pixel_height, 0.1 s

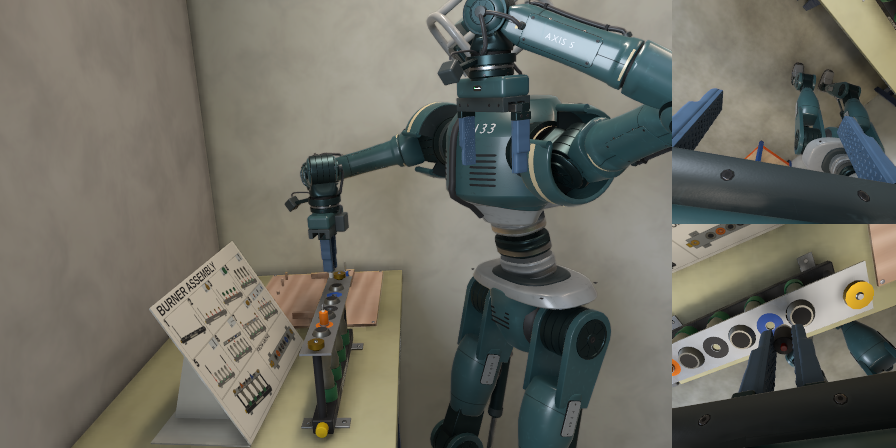R -46 395 1263, 0 100 1, 29 -1 96, 16. L 221 140 894, 0 100 -1, -39 0 92, 110. Base. Camera 615, -2 24 97, 100 8 0

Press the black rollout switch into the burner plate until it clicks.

R328271220499500500484 L492159475500500500500
